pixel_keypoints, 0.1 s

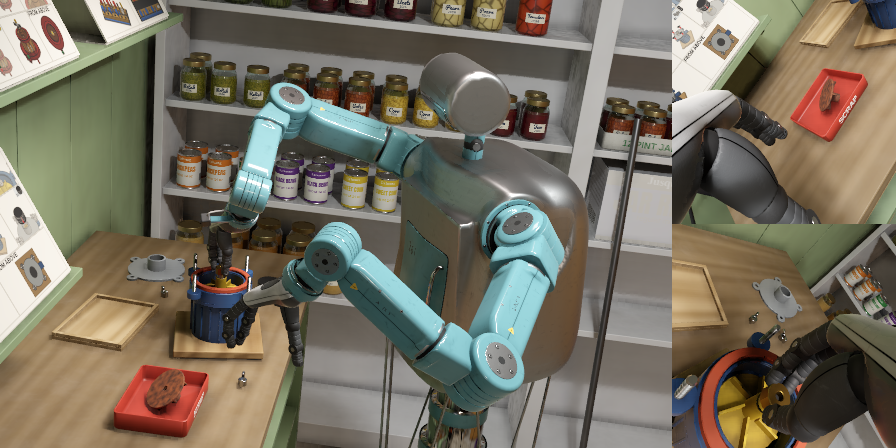R -233 87 1825, -10 94 34, -39 -35 85, 16, tips 12 31 124, 25 60 125, 6 64 126. L -108 191 1389, -9 93 35, 89 24 -39, 95, tips 15 9 124, 21 -98 126, 4 -103 126. Base. Camera 1760, 9 -93 -35

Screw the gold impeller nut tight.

R389478500388564504385558497t511524491i498491497m499486494 L436577500464699500397666501t500500500i500496498m500500500 B500500500
